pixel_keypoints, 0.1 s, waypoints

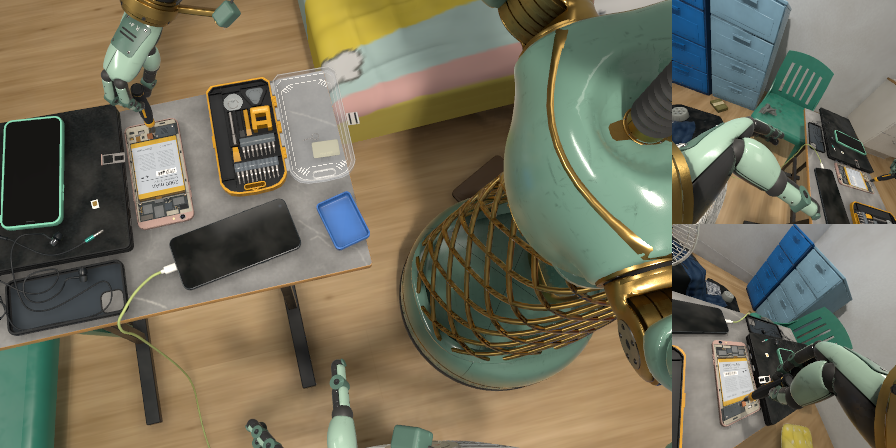R -241 -159 820, -10 36 93, -65 69 -33, 5, tips 12 31 105, 20 49 105, 5 48 105. L -36 165 620, -38 -64 67, 78 -61 -14, 81, tips 13 10 103, 18 -89 104, 3 -89 105. Camera 853, 0 -30 -95

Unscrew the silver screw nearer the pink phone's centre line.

R289227500315309499299313505t501508498i500495498m500497499 L512899500503715500420807500
